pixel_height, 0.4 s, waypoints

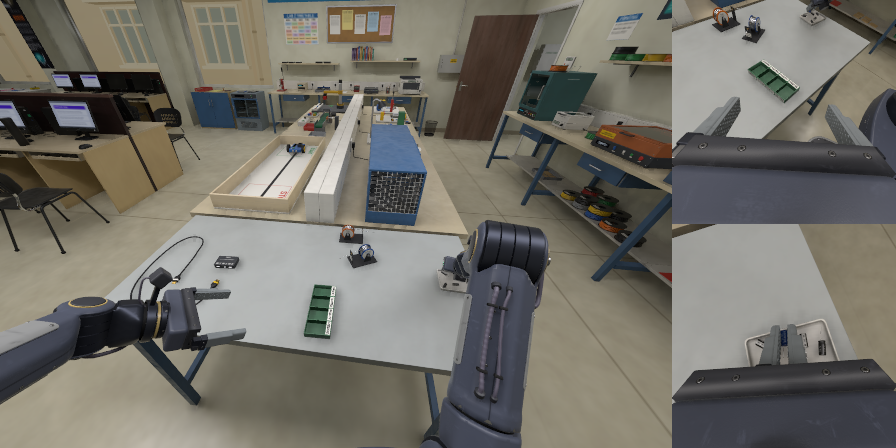R 438 648 615, 25 75 62, 93 0 -37, 8. L -228 458 308, 71 53 46, 56 -3 -83, 110. Base. Camera 683, 0 58 81, 100 0 0

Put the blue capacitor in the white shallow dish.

R453271022500500500492 L230312226
